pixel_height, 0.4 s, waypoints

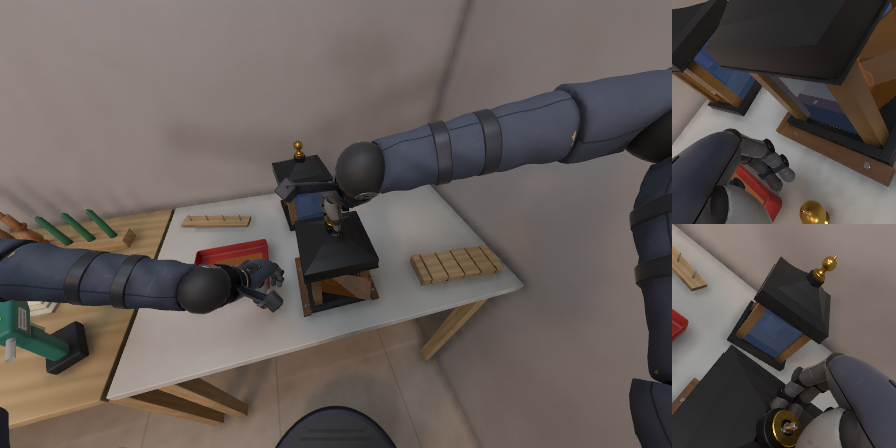R -7 356 359, 0 100 0, -26 0 97, 31, tips 15 23 124, 24 69 125, 6 69 125, -10 43 56, -22 42 51. L -159 511 276, 0 100 0, -26 0 -97, 43, tips 15 -18 124, 24 -76 125, 7 -76 126, -10 -40 66, -22 -40 59. Base. Head 0 45. Camera 590, 0 70 71, 100 0 0

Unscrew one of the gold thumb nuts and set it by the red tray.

R332218249500500500484t503528491i498486496m500487495r501499500l500500500 L270292079500500500501t500500500i500500500m500500500r500500500l500500499 B500500500 E500500
